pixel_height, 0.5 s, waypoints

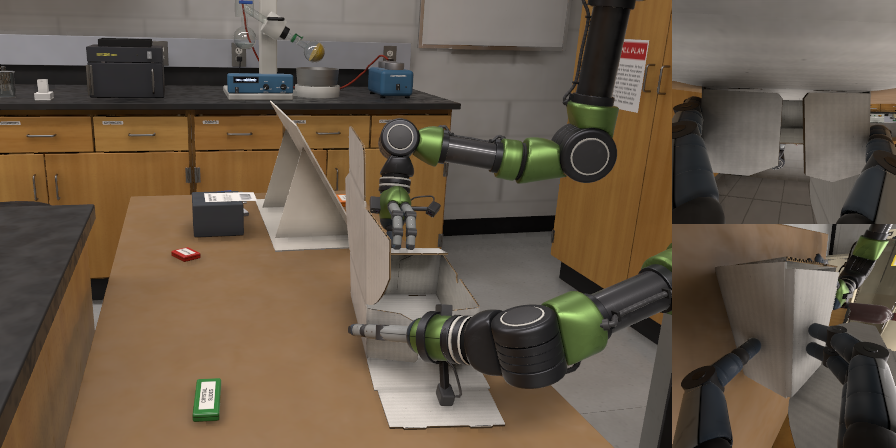R 121 385 1093, 2 51 -86, 12 -86 -50, 51, tips 0 -34 144, 12 35 146, -12 32 146. L 136 428 877, -9 40 91, -100 -6 -8, 126, tips 0 98 131, 12 -88 140, -12 -93 136. Base. Camera 464, 1 29 96, 100 -3 0

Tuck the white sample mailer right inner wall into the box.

R398255076501500500515t500494502i500506501m500508501 L421334031505500500500t500497503i500503502m500501501 B500500500
